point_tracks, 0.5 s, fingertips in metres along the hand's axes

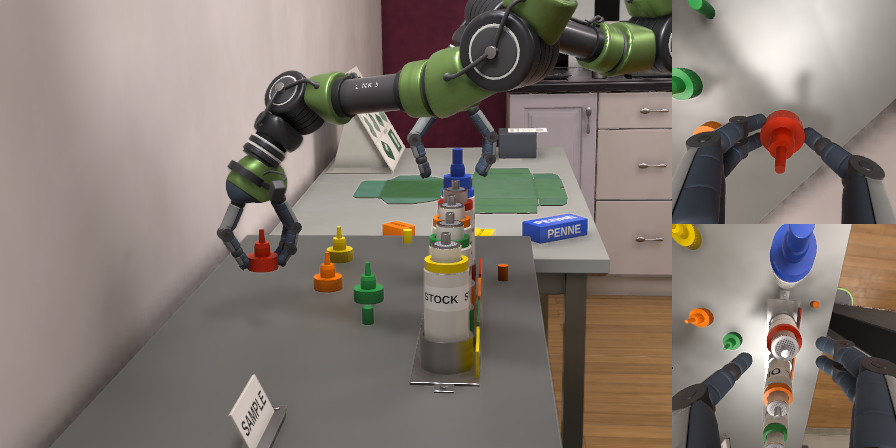R 181 -88 1557, 6 97 24, 100 -6 2, 69, tips 0 -44 145, 12 42 147, -12 43 147. L -111 49 1511, 5 97 24, -92 14 -36, 38, tips 0 27 145, 12 -27 147, -12 -28 147. Base. Camera 483, -3 -97 -23
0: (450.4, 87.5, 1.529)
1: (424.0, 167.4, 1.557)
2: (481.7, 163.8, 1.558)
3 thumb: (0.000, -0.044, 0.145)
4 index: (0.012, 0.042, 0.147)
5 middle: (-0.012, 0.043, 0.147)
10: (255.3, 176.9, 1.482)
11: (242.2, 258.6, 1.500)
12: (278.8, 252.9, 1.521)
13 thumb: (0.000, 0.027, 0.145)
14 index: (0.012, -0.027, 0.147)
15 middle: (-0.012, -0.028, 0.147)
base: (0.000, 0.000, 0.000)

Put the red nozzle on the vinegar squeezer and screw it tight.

0: (449.6, 83.6, 1.529)
1: (422.9, 163.6, 1.557)
2: (481.4, 159.9, 1.558)
4 index: (0.012, 0.043, 0.147)
10: (255.1, 177.0, 1.483)
11: (246.8, 257.9, 1.504)
12: (274.0, 253.7, 1.519)
13 thumb: (0.000, 0.015, 0.141)
14 index: (0.012, -0.016, 0.144)
15 middle: (-0.012, -0.018, 0.144)
base: (-0.001, 0.001, 0.000)
